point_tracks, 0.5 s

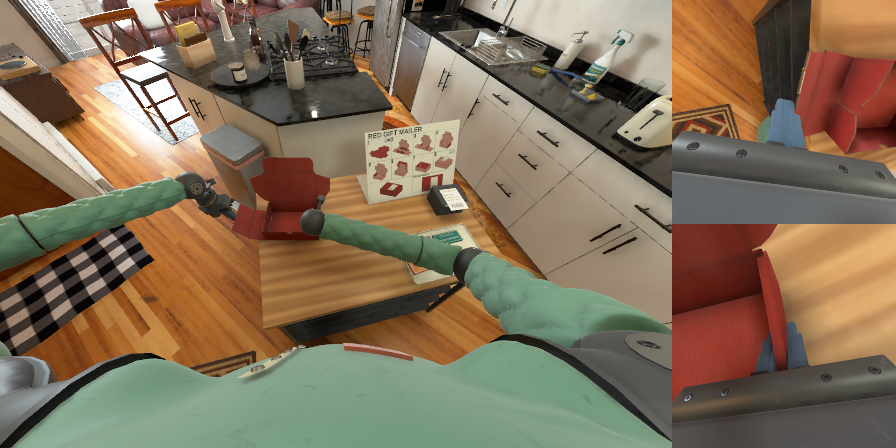R -72 -9 933, 0 -2 100, 100 0 0, 9. L -408 -27 899, 31 47 83, 95 -14 -27, 0. Base. Head -3 54. Camera 778, 0 -58 -82
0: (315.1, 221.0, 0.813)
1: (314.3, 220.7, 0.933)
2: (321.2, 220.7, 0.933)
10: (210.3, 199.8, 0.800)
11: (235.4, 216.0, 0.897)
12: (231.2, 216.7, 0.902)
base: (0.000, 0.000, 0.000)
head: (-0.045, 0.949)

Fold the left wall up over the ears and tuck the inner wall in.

0: (315.1, 223.0, 0.819)
1: (315.7, 221.6, 0.939)
2: (320.5, 221.7, 0.939)
10: (209.5, 200.8, 0.780)
11: (244.1, 211.9, 0.859)
12: (234.3, 215.3, 0.888)
head: (-0.043, 0.946)
